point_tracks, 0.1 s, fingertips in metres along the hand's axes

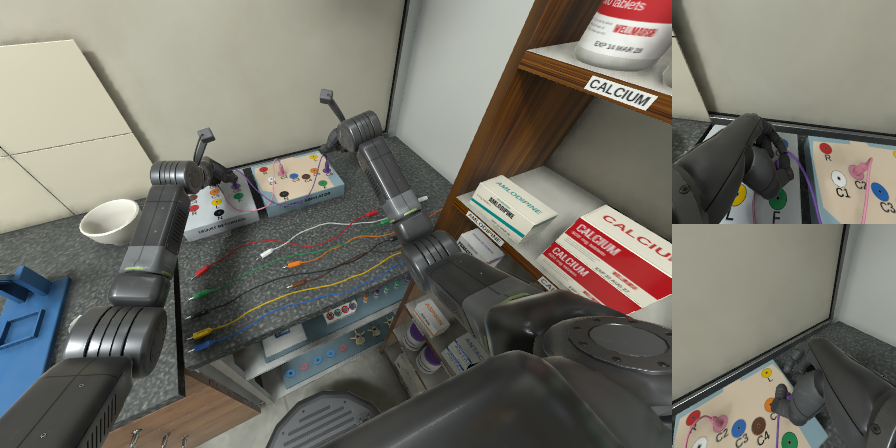R -32 -226 748, -62 26 74, 43 -68 60, 10, tips 18 29 107, 18 64 107, 6 43 74, -10 40 66, -21 39 59. L -292 -137 733, 48 13 87, 70 53 -47, 0, tips 18 -38 106, 19 -51 108, 7 -44 68, -10 -40 60, -21 -40 54. Base. Camera 538, 0 -66 -75
0: (351.4, 122.8, 0.659)
1: (321.7, 148.1, 0.739)
2: (326.3, 143.1, 0.757)
3 thumb: (0.018, 0.029, 0.107)
4 index: (0.018, 0.064, 0.107)
5 middle: (0.006, 0.043, 0.074)
6 ring: (-0.010, 0.040, 0.066)
7 little: (-0.021, 0.039, 0.059)
10: (192.5, 161.2, 0.629)
11: (234.8, 176.8, 0.728)
12: (231.2, 173.7, 0.738)
13 thumb: (0.018, -0.038, 0.106)
14 index: (0.019, -0.051, 0.108)
15 middle: (0.007, -0.044, 0.068)
16 ring: (-0.010, -0.040, 0.060)
17 little: (-0.021, -0.040, 0.054)
base: (0.000, 0.000, 0.000)

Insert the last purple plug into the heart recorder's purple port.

3 thumb: (0.019, 0.029, 0.106)
6 ring: (-0.010, 0.040, 0.065)
7 little: (-0.021, 0.040, 0.059)
10: (193.8, 162.5, 0.634)
11: (235.7, 177.9, 0.733)
12: (232.1, 174.8, 0.743)
13 thumb: (0.019, -0.054, 0.097)
14 index: (0.023, -0.036, 0.098)
15 middle: (0.007, -0.044, 0.066)
16 ring: (-0.010, -0.041, 0.058)
17 little: (-0.021, -0.041, 0.052)
